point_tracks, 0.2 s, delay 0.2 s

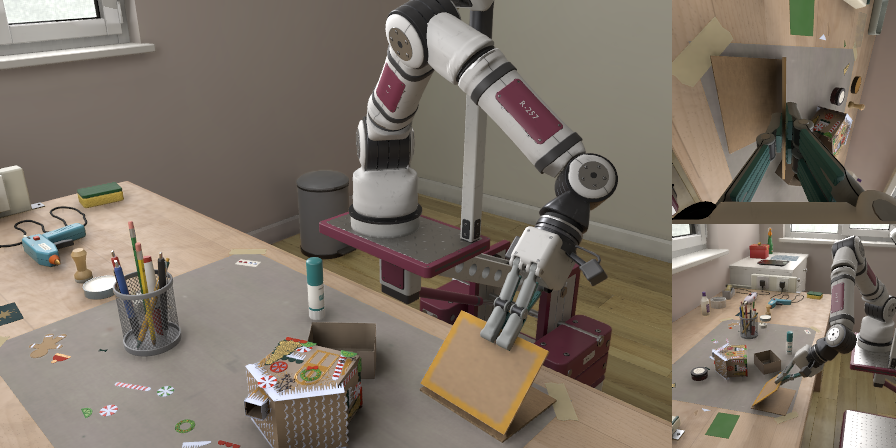R 225 149 830, -52 84 -15, -56 -47 -68, 2. Camera 546, -4 -93 -37
0: (542.7, 258.0, 0.848)
1: (504.3, 336.4, 0.838)
2: (498.1, 330.7, 0.823)

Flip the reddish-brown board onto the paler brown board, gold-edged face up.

0: (542.7, 258.1, 0.848)
1: (507.6, 339.4, 0.847)
2: (494.5, 327.7, 0.815)
